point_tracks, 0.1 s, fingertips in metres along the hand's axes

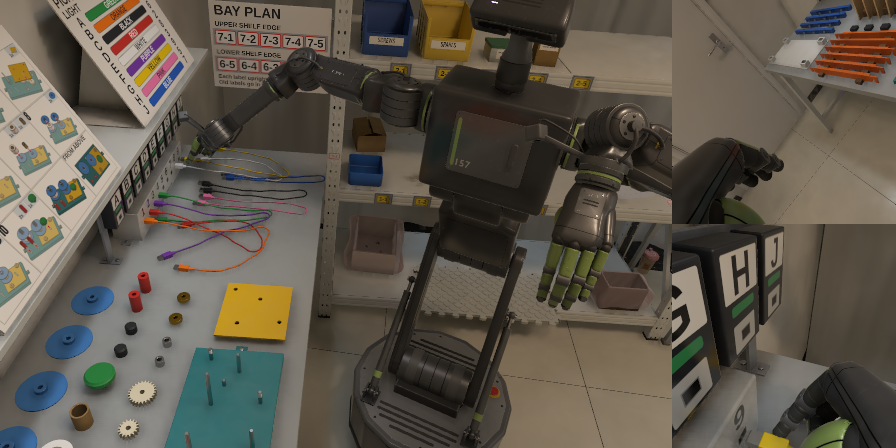R -445 -203 1637, -60 61 52, 2 -63 77, 2, tips 16 35 124, 16 59 125, 7 45 62, -10 43 56, -22 42 51. L 324 71 800, -6 80 60, 44 -52 73, 96, tips 15 12 123, 21 -106 124, 4 -106 125, -13 -107 122, -28 -104 102. Base. Camera 889, 6 -80 -60
0: (208.2, 129.2, 1.575)
1: (188.6, 158.6, 1.628)
2: (190.3, 154.8, 1.645)
3 thumb: (0.016, 0.035, 0.124)
4 index: (0.016, 0.059, 0.125)
5 middle: (0.007, 0.045, 0.062)
6 ring: (-0.010, 0.043, 0.056)
7 little: (-0.022, 0.042, 0.051)
10: (578.2, 204.8, 0.728)
11: (557.2, 249.1, 0.842)
12: (546.0, 294.5, 0.757)
13 thumb: (0.015, 0.012, 0.123)
14 index: (0.021, -0.106, 0.124)
15 middle: (0.004, -0.106, 0.125)
16 ring: (-0.013, -0.107, 0.122)
17 little: (-0.028, -0.104, 0.102)
base: (0.000, 0.000, 0.000)

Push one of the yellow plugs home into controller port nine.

0: (207.2, 129.5, 1.574)
1: (187.8, 158.7, 1.629)
2: (189.4, 155.1, 1.644)
3 thumb: (0.017, 0.048, 0.120)
4 index: (0.018, 0.048, 0.121)
5 middle: (0.007, 0.045, 0.063)
7 little: (-0.021, 0.041, 0.051)
10: (578.2, 205.0, 0.728)
11: (557.1, 249.3, 0.842)
12: (545.9, 294.7, 0.757)
